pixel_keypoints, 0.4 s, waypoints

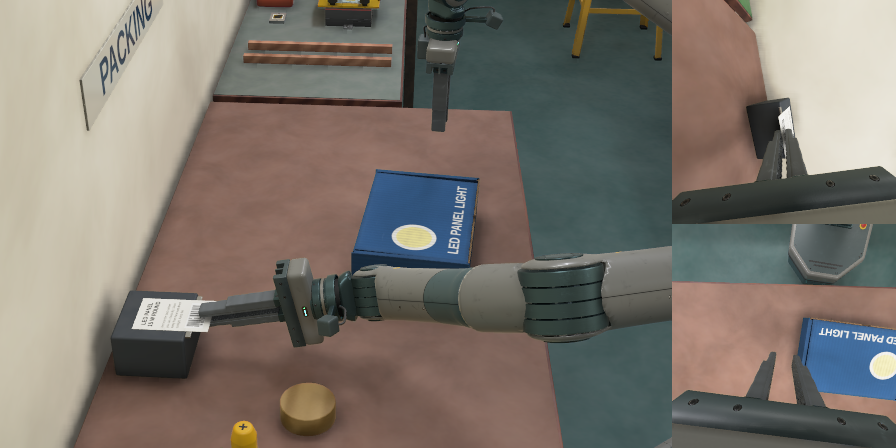R 190 -191 1905, 0 84 54, -19 53 -83, 30. L -191 137 1570, -97 14 18, -21 -83 -51, 7. Base. Camera 1041, 0 -84 -54

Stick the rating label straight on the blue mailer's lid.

R605253500 L450618500372625501376641499 B500500500
